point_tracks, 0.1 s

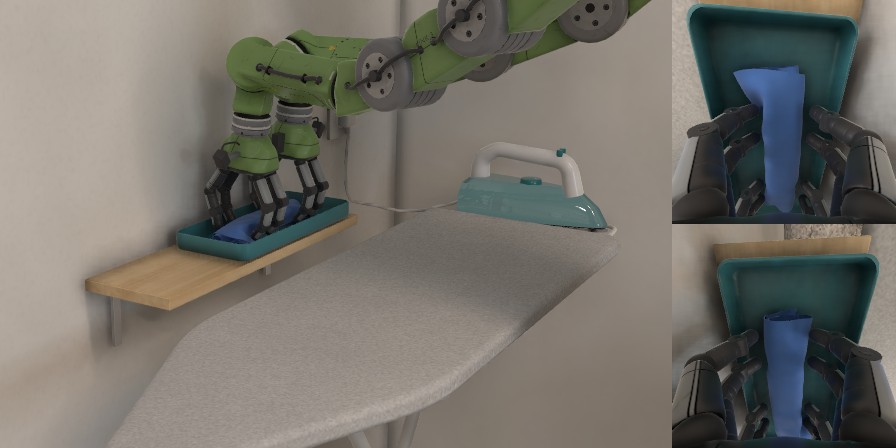R -84 -29 1883, -10 94 31, 86 24 -45, 56, tips 19 -36 146, 18 36 146, -18 36 147, -18 -36 147. L -146 0 1778, -10 94 31, -86 -24 44, 55, tips 19 36 146, 18 -35 147, -18 -36 146, -18 36 147. Base. Camera 510, 1 -96 -27
0: (290.9, 136.8, 1.845)
1: (266.1, 200.8, 1.900)
2: (304.0, 211.2, 1.866)
3: (0.019, -0.036, 0.146)
4: (0.018, 0.036, 0.146)
5: (-0.018, 0.036, 0.147)
6: (-0.018, -0.036, 0.147)
10: (248.4, 150.2, 1.741)
11: (223.3, 217.6, 1.795)
12: (262.6, 228.9, 1.761)
13: (0.019, 0.036, 0.146)
14: (0.018, -0.035, 0.147)
15: (-0.018, -0.036, 0.146)
16: (-0.018, 0.036, 0.147)
base: (0.000, 0.000, 0.000)

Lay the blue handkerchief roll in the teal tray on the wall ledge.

0: (291.1, 136.2, 1.845)
1: (266.1, 200.2, 1.900)
2: (304.1, 210.6, 1.866)
10: (248.4, 149.6, 1.740)
11: (223.3, 217.0, 1.795)
12: (262.8, 228.3, 1.761)
13: (0.019, 0.036, 0.147)
14: (0.018, -0.036, 0.147)
15: (-0.018, -0.037, 0.146)
